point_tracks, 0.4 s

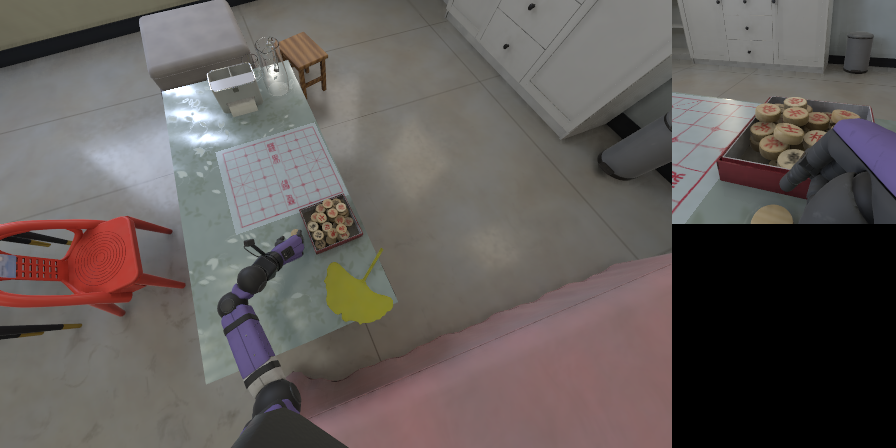R -161 40 805, -17 -29 94, 94 -35 6, 28, tips 15 15 122, 15 80 123, 6 36 87, -8 31 78, -18 33 70. Base. Camera 815, 0 -36 -93
0: (289.6, 247.3, 0.692)
1: (283.9, 236.6, 0.804)
2: (296.6, 231.9, 0.807)
3: (0.015, 0.015, 0.122)
4: (0.015, 0.080, 0.123)
5: (0.006, 0.036, 0.087)
6: (-0.008, 0.031, 0.078)
7: (-0.018, 0.033, 0.070)
base: (0.000, 0.000, 0.000)

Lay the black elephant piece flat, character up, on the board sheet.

0: (292.3, 253.8, 0.693)
1: (286.3, 239.4, 0.802)
2: (299.6, 236.4, 0.806)
5: (0.006, 0.037, 0.087)
6: (-0.009, 0.031, 0.078)
7: (-0.018, 0.032, 0.071)
